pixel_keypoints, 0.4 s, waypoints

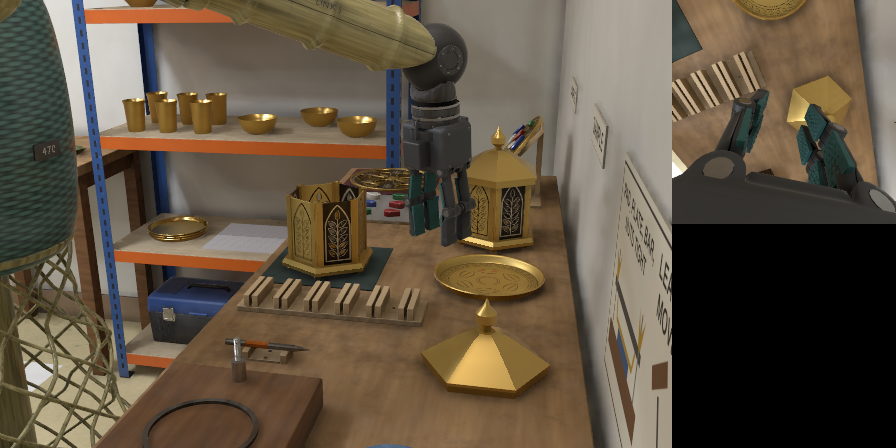R 145 1 1024, 9 93 35, 63 22 -75, 47. Base. Camera 502, -2 -95 -31

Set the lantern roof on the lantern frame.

R647414439621537437666556436 B500500500
